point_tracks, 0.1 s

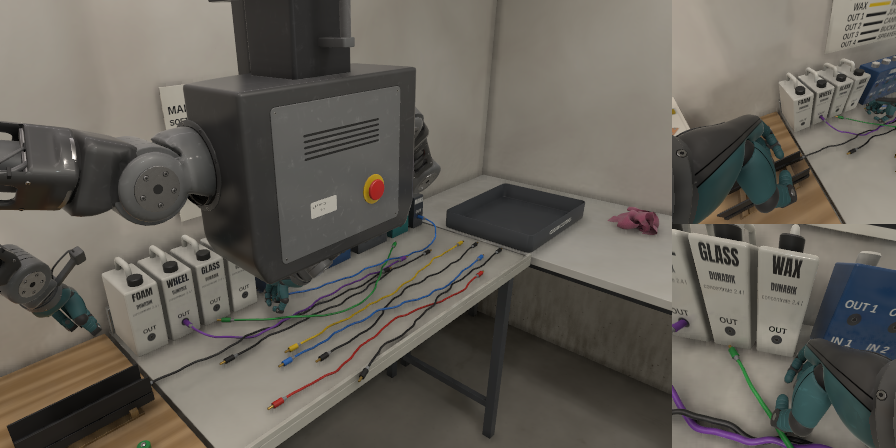R -183 245 1404, -30 94 16, -55 -30 78, 10, tips 18 29 106, 18 65 108, 6 43 74, -10 40 66. L -451 199 932, 46 75 47, 59 13 -80, 10, tips 17 -29 106, 18 -65 108, 7 -44 74, -10 -40 66. Base. Camera 789, -3 -92 -39
0: (282.8, 270.0, 1.385)
1: (273.2, 311.3, 1.393)
2: (268.5, 306.6, 1.416)
3: (0.018, 0.029, 0.106)
4: (0.018, 0.065, 0.108)
5: (0.006, 0.043, 0.074)
6: (-0.010, 0.040, 0.066)
10: (50.2, 284.3, 0.875)
11: (98.2, 330.9, 0.920)
12: (94.9, 326.1, 0.944)
13: (0.017, -0.029, 0.106)
14: (0.018, -0.065, 0.108)
15: (0.007, -0.044, 0.074)
16: (-0.010, -0.040, 0.066)
base: (0.000, 0.000, 0.000)

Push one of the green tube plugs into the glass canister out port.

0: (272.4, 272.3, 1.363)
1: (262.4, 314.1, 1.371)
2: (258.0, 309.3, 1.394)
3: (0.017, 0.028, 0.107)
4: (0.018, 0.065, 0.107)
5: (0.006, 0.044, 0.074)
10: (49.9, 284.3, 0.875)
11: (98.0, 330.9, 0.919)
12: (94.7, 326.1, 0.943)
